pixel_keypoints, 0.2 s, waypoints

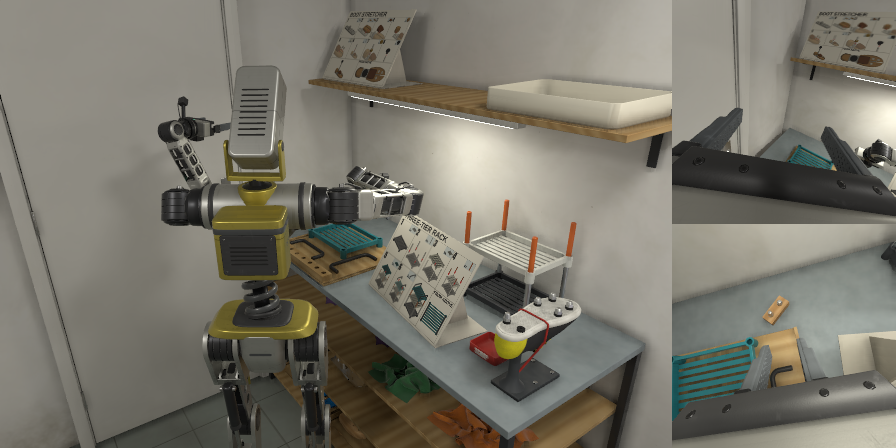R 182 -37 1928, 51 63 59, 53 31 -79, 36. L -410 -345 1736, 47 -29 84, 88 22 -42, 110. Base. Camera 914, -3 -92 -38

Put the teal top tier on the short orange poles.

R521464517531491516540497517 L355355500 B500500500
